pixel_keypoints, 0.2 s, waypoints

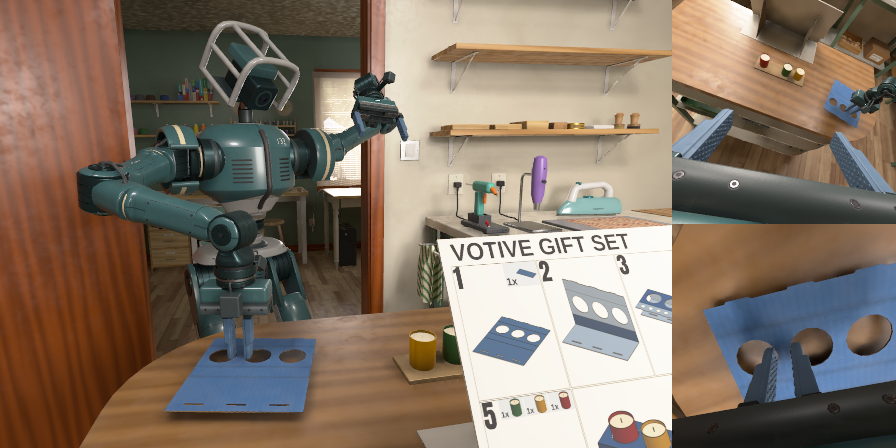R -164 216 693, 1 98 18, 100 0 -3, 17. L 121 -232 1037, 16 78 -60, -95 -4 -30, 110. Base. Camera 362, -1 -98 -18

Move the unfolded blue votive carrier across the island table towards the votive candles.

R417576526411672528429674522 L536322500 B500500500
